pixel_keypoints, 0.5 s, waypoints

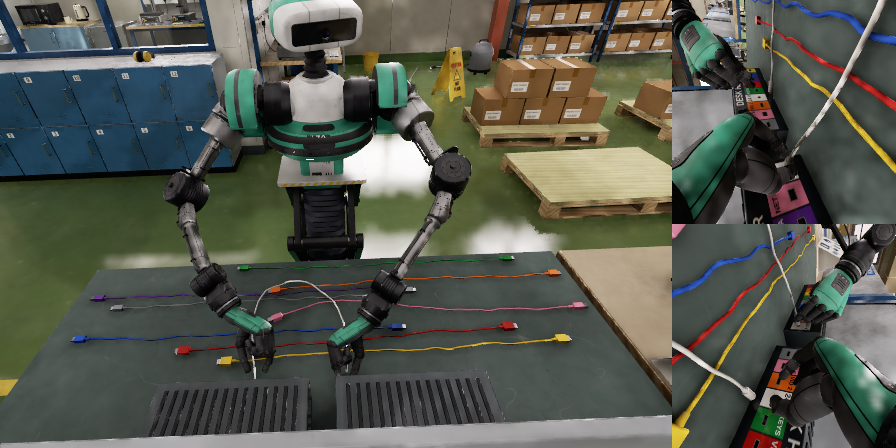R -177 317 816, 4 99 -14, 100 -4 -1, 12, tips 15 28 124, 15 66 126, 6 44 74, -10 41 66, -21 39 59. L 23 341 812, 4 99 -16, 100 -5 -3, 0, tips 17 -36 124, 17 -57 125, 6 -45 63, -10 -43 56, -22 -42 51. Base. Camera 795, -3 -81 -59

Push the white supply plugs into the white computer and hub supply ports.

R420629499412712499430711499t500499500i500501500m500500500r500500500l500500500 L508648492515731491506732491t501468484i505532482m500500500r500500500l500500500 B500500500
